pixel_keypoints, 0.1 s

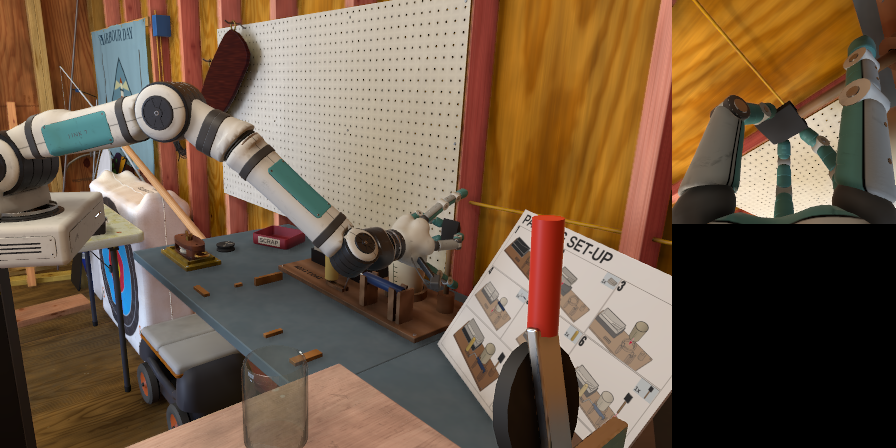R 228 21 1056, 78 -12 61, -62 -21 75, 41, tips 0 -29 146, 100 -33 140, 17 23 146, -17 23 147, -89 -29 145. Base. Camera 480, 2 -96 -26

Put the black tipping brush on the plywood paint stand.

R568536504617528509599520498t500507498i501500500m499496499r502493497l500500500 B500500500
